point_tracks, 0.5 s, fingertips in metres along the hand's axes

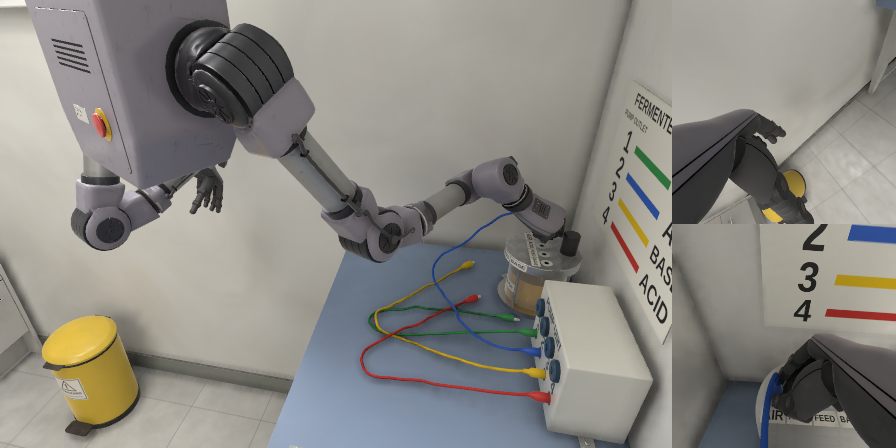R 478 15 1025, 27 51 82, 88 23 -42, 7, tips 15 34 124, 21 57 126, 5 53 125, -12 43 56, -28 40 51. L -360 -42 1212, -28 95 15, -22 8 -97, 96, tips 15 12 123, 26 -105 124, 5 -106 125, -16 -106 122, -40 -102 103. Base. Camera 713, -4 -86 -50
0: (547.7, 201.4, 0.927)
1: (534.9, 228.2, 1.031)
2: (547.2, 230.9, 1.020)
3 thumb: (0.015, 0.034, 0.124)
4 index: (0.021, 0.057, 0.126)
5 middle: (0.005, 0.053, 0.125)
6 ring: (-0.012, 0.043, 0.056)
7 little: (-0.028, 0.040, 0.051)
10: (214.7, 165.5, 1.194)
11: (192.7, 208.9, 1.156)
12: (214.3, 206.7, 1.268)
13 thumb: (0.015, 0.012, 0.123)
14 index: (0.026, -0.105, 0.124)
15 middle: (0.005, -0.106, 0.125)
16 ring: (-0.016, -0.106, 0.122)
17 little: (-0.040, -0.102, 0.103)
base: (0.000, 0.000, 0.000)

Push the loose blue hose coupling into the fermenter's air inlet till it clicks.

0: (548.8, 197.7, 0.929)
1: (534.4, 226.7, 1.032)
2: (548.1, 229.7, 1.019)
3 thumb: (0.015, 0.031, 0.124)
4 index: (0.021, 0.058, 0.126)
5 middle: (0.005, 0.054, 0.125)
7 little: (-0.028, 0.041, 0.051)
10: (214.3, 165.4, 1.194)
11: (192.2, 208.8, 1.155)
12: (213.8, 206.7, 1.268)
